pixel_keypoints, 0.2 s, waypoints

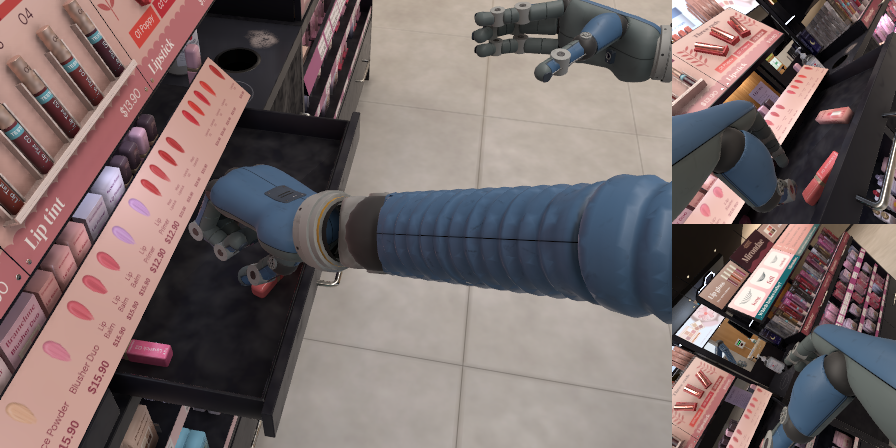R 284 -282 1069, -94 29 -19, -33 -59 73, 154, tips 26 -17 196, 37 167 199, 7 168 200, -22 168 194. L -135 45 938, -43 55 71, 59 77 -24, 12, tips 27 -47 197, 29 -100 199, 11 -70 118, -19 -65 105. Camera 773, 0 -69 -72

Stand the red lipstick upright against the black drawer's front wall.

R743207500708268500650202500 L428496470413562493398531488t500502501i499496501m500500502r500500502
